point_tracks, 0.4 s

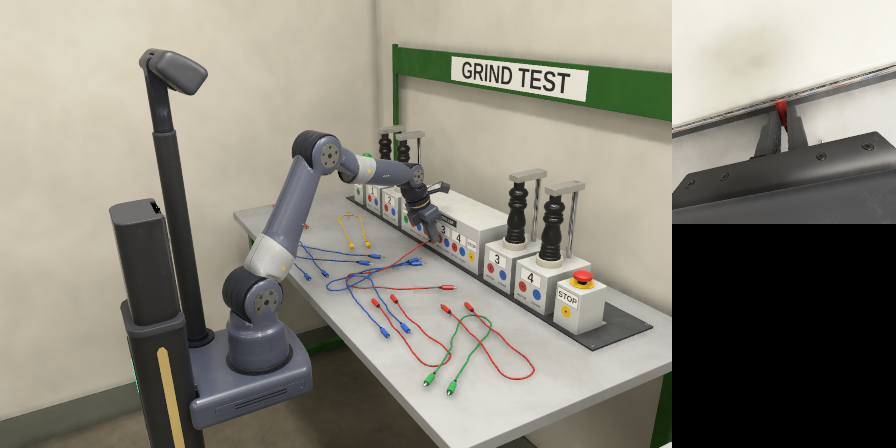R 289 38 1688, 40 77 49, 43 32 -84, 11. Base. Camera 1581, -5 -93 -37
0: (419.4, 203.9, 1.629)
1: (429.5, 234.1, 1.701)
2: (435.5, 237.7, 1.675)
base: (0.000, 0.000, 0.000)

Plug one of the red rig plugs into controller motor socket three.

0: (419.3, 203.9, 1.629)
1: (427.8, 233.2, 1.709)
2: (437.1, 238.6, 1.668)
